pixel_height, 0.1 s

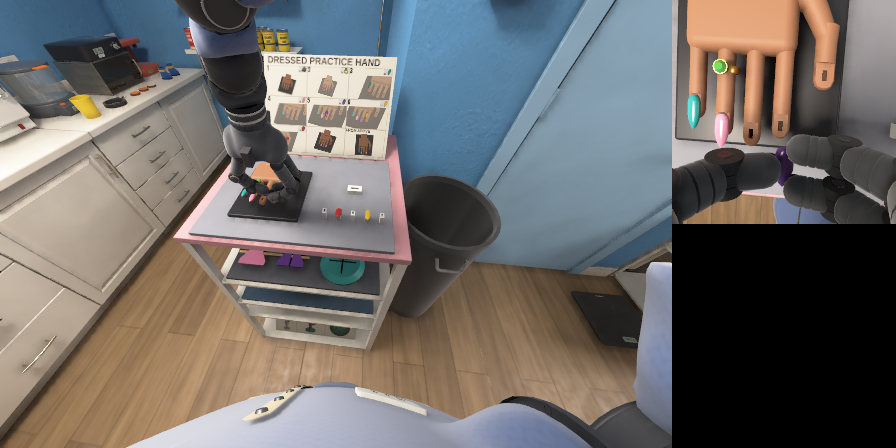R -150 335 395, -5 99 14, 99 7 -11, 2, tips 0 -14 158, 15 11 160, -15 11 160. Camera 432, 0 74 67, 100 0 0

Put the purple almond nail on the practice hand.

R260196087493500494498t500502499i500497498m500498499
